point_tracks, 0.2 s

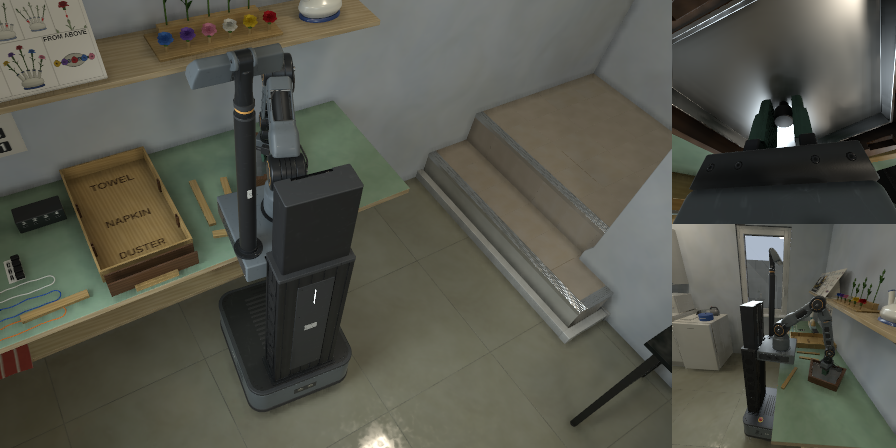R -264 -260 2128, -12 62 77, 96 26 -6, 21. Base. Camera 1534, 11 -63 -77
0: (268.2, 133.6, 2.035)
1: (262.6, 155.3, 2.129)
2: (272.6, 157.9, 2.126)
base: (0.000, 0.000, 0.000)

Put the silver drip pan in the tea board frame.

0: (268.1, 135.0, 2.039)
1: (263.4, 156.8, 2.133)
2: (271.6, 158.9, 2.131)
